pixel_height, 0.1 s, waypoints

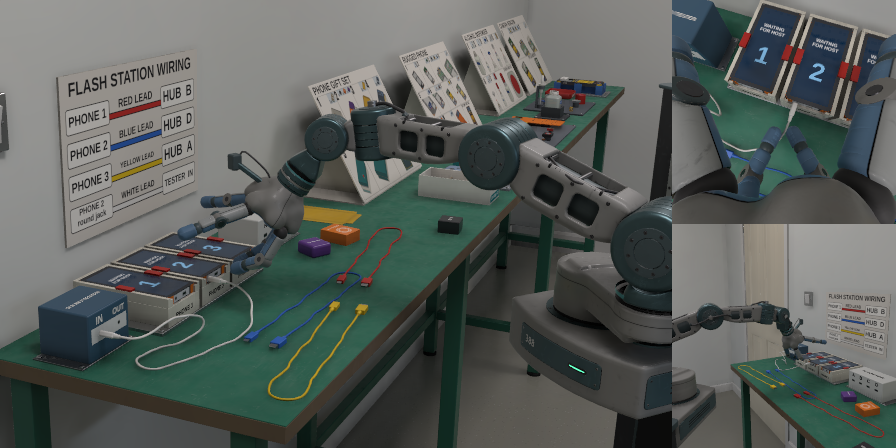R -155 551 1593, -59 81 4, 62 42 66, 125, tips 0 -126 136, 128 0 134, 0 18 158, -18 0 157. Base. Camera 645, 1 29 96, 100 -3 0

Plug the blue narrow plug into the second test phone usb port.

R238256098500485506499t500501500i500500500m500500500r500500500 B500500499
